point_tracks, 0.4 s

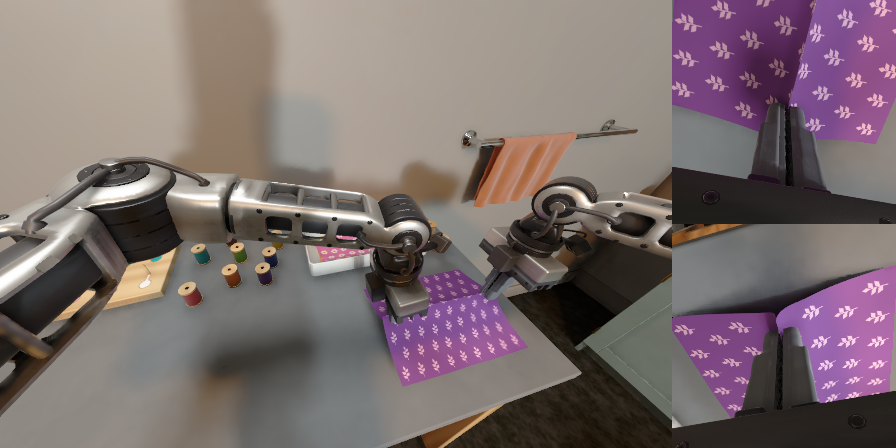R 306 134 446, -12 81 57, 23 58 -78, 2. L 105 163 409, 12 78 62, 23 58 -78, 2. Base. Camera 422, 0 -80 -60
0: (525.5, 245.0, 0.377)
1: (484.9, 286.0, 0.454)
2: (493.2, 295.0, 0.437)
10: (395.5, 269.4, 0.334)
11: (395.3, 317.6, 0.400)
12: (390.2, 306.9, 0.417)
base: (0.000, 0.000, 0.000)

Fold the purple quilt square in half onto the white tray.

0: (539.7, 220.8, 0.350)
1: (493.8, 268.9, 0.427)
2: (504.0, 278.5, 0.408)
10: (400.3, 243.7, 0.307)
11: (398.7, 300.2, 0.372)
12: (393.3, 290.0, 0.388)
